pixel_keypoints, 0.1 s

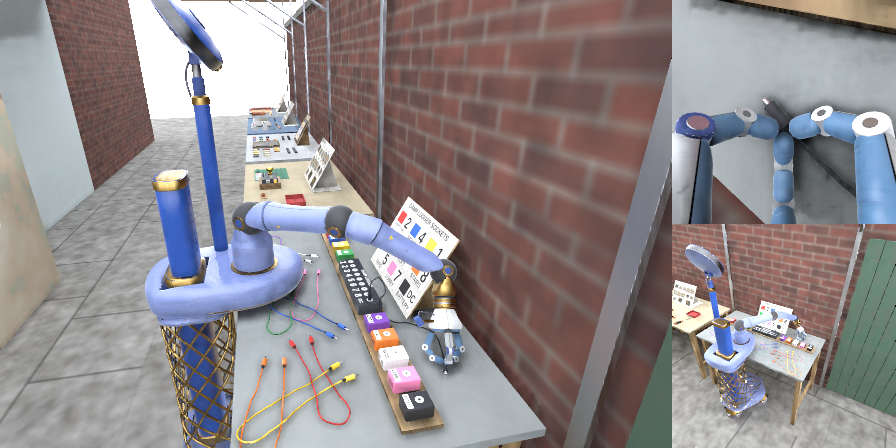R 298 381 1083, -2 98 -21, 7 21 98, 8, tips 0 -14 131, 13 7 131, -7 3 131. Base. Camera 1618, -2 -92 -38

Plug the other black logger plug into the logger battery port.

R608631494609700497608699489t500503499i495498498m504498497 B500500500
